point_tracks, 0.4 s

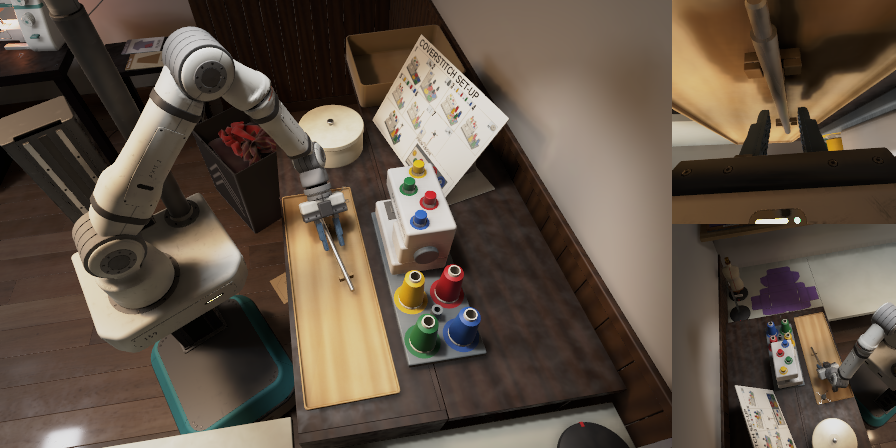R -6 50 1041, 27 95 15, 94 -30 17, 30. Base. Camera 1762, -5 -60 -80
0: (319.4, 197.3, 1.022)
1: (323.2, 245.5, 1.036)
2: (341.8, 239.4, 1.045)
base: (0.000, 0.000, 0.000)

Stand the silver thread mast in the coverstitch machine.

0: (319.7, 199.7, 1.030)
1: (323.5, 247.5, 1.044)
2: (341.9, 241.5, 1.052)
